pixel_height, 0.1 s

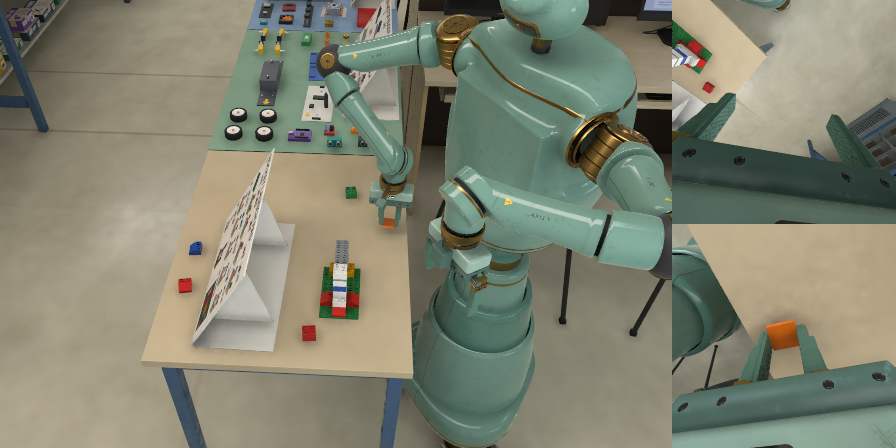R 149 1173 1209, 0 100 0, -99 0 17, 31. L 204 838 701, 0 100 -1, 47 0 -88, 110. Base. Camera 1213, 0 70 71, 100 0 0

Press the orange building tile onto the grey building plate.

R382218076501498500489 L449284375 B500500500
